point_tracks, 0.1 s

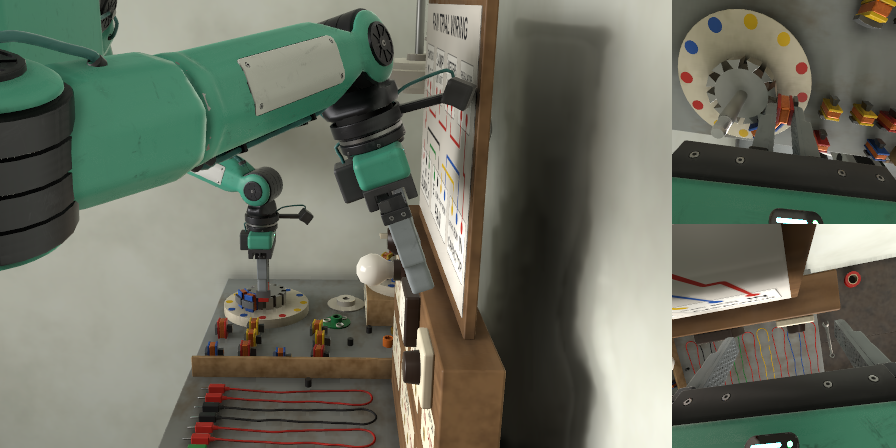R 77 32 723, 34 90 27, -1 30 -96, 110. L -152 124 1514, -1 96 29, -1 29 -96, 17. Base. Camera 653, 1 -96 -30
0: (373.5, 143.6, 0.690)
1: (407.0, 234.9, 0.785)
2: (418.9, 279.3, 0.661)
10: (261.3, 227.5, 1.479)
11: (261.7, 285.5, 1.496)
12: (263.5, 278.9, 1.531)
base: (0.000, 0.000, 0.000)

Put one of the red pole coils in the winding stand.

0: (373.4, 143.6, 0.690)
1: (407.0, 234.9, 0.785)
2: (418.9, 279.3, 0.661)
10: (261.0, 228.9, 1.479)
11: (261.5, 286.0, 1.501)
12: (262.9, 281.1, 1.527)
